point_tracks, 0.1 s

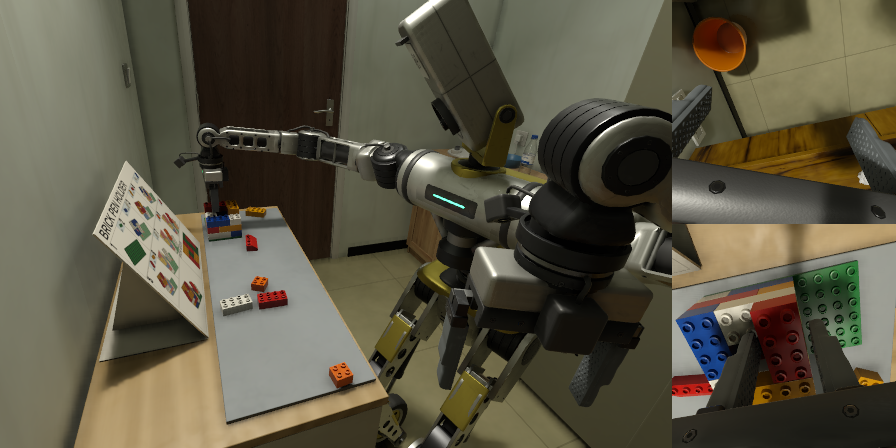R -368 -58 1083, -7 90 43, -39 -42 82, 40. L 161 141 322, -6 90 44, 99 10 -6, 110. Base. Camera 1331, 6 -90 -43
0: (210.3, 165.4, 1.031)
1: (214.8, 207.6, 1.058)
2: (212.6, 200.1, 1.108)
10: (557.4, 266.6, 0.269)
11: (587.9, 388.1, 0.318)
12: (440.1, 370.0, 0.326)
base: (0.000, 0.000, 0.000)

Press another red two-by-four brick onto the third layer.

0: (210.4, 165.4, 1.031)
1: (214.9, 207.5, 1.058)
2: (212.7, 200.0, 1.107)
10: (557.5, 266.5, 0.269)
11: (588.0, 388.0, 0.318)
12: (440.2, 369.9, 0.326)
